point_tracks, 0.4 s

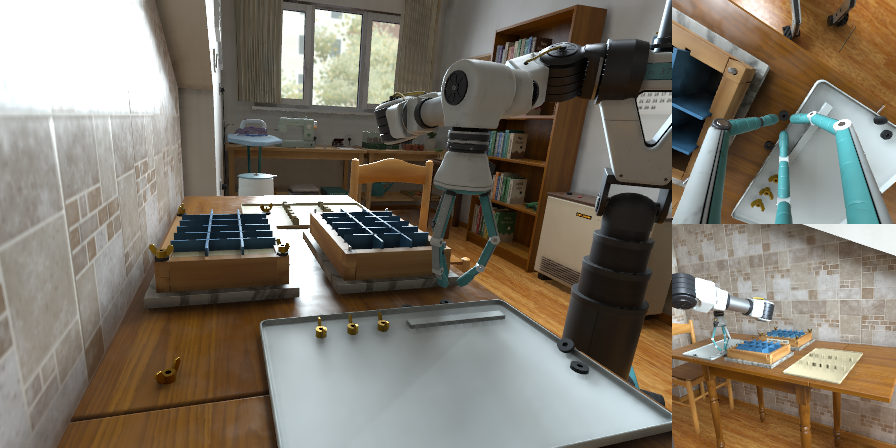R 186 87 631, -5 96 26, 27 26 -93, 22, tips 0 -17 200, 15 9 200, -15 9 200. Base. Camera 288, 5 -96 -26
0: (458.6, 204.4, 0.600)
1: (442.3, 271.3, 0.650)
2: (456.1, 281.4, 0.612)
3: (0.000, -0.017, 0.200)
4: (0.015, 0.009, 0.200)
5: (-0.015, 0.009, 0.200)
base: (0.000, 0.000, 0.000)

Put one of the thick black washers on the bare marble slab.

0: (455.1, 221.4, 0.609)
1: (439.3, 286.0, 0.660)
2: (452.8, 296.8, 0.621)
